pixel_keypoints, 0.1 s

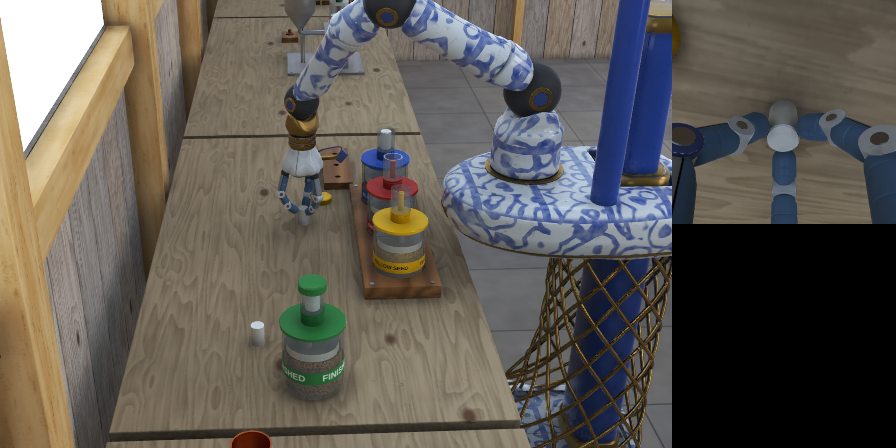R -74 -39 2043, -1 88 47, -27 45 -85, 23, tips 0 -20 145, 16 10 145, -16 9 145. Base. Camera 1749, 0 -88 -47

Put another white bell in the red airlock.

R466400500469468498463478501t500504498i493496497m507496497 B500500500
